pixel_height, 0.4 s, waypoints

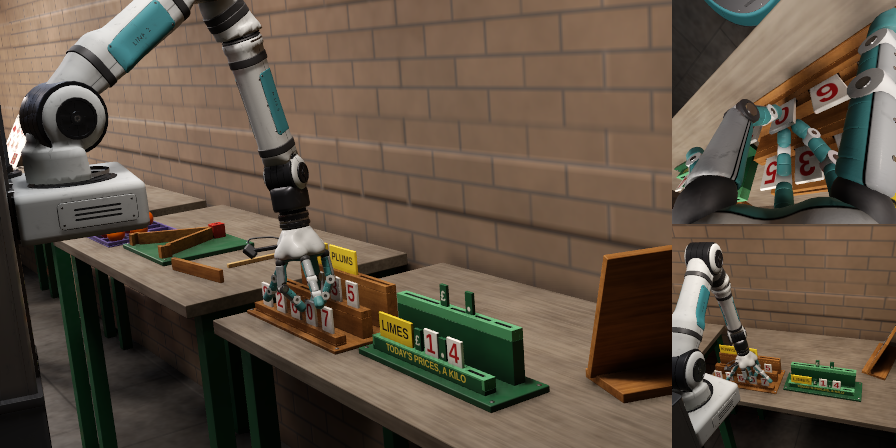R -98 515 1773, 9 99 -10, 86 -2 51, 19, tips 0 -18 147, 111 -36 131, 10 14 147, -10 14 147, -113 -37 129. Base. Camera 585, -2 20 98, 100 9 0

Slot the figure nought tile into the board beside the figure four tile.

R309301070500500500501t500500500i503499497m500500500r500500500l500501501 B500500500
